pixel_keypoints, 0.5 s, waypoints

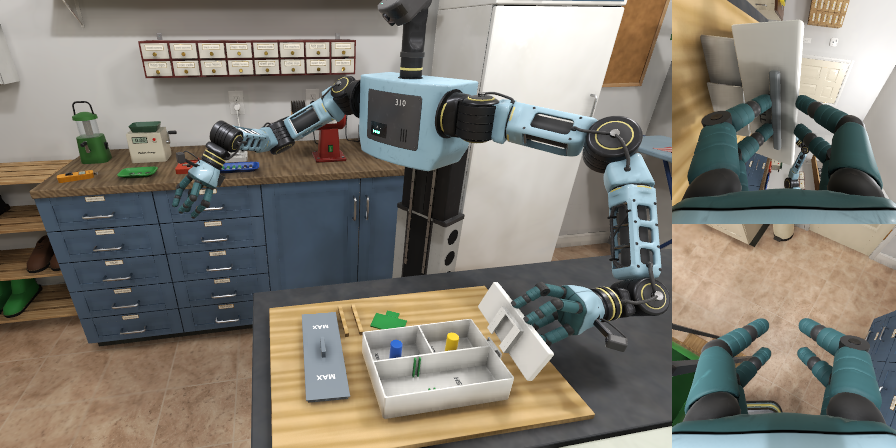R -403 -43 1042, -50 87 -1, -63 -35 69, 30, tips 19 -23 131, 19 23 131, -19 24 131, -19 -23 131. L 325 165 674, -98 15 -11, -7 -84 -54, 22, tips 19 18 129, 19 -19 131, -19 -19 131, -19 19 130. Base. Camera 571, 0 -89 -45

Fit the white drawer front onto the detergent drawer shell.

R372417500352478503347471497t500500500i500500500m500500500r500500500 L744630508684638514680655502t500478490i500539475m500538475r500464477 B500500500
